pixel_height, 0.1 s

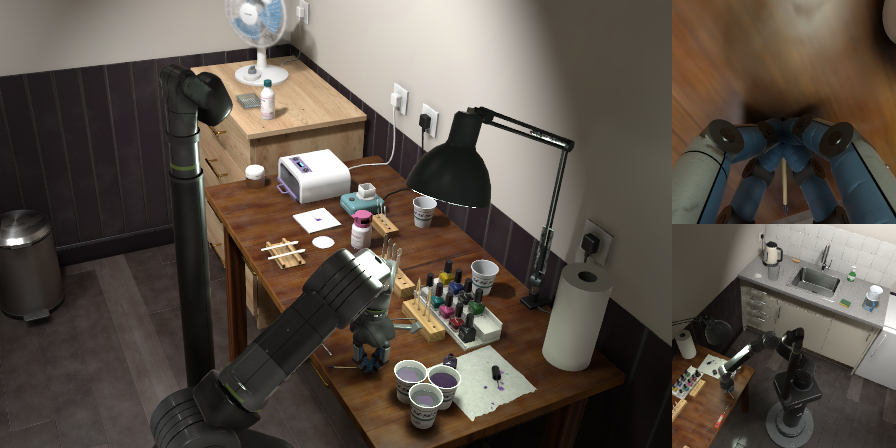R 125 1156 1250, 0 100 0, -73 0 -68, 1, tips 0 -8 147, 7 -1 147, 0 8 146, -9 0 147. Camera 1171, 2 53 85, 100 -4 0

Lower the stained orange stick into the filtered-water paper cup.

R369364015500500500499t500519488i473501480m502473481r527498480
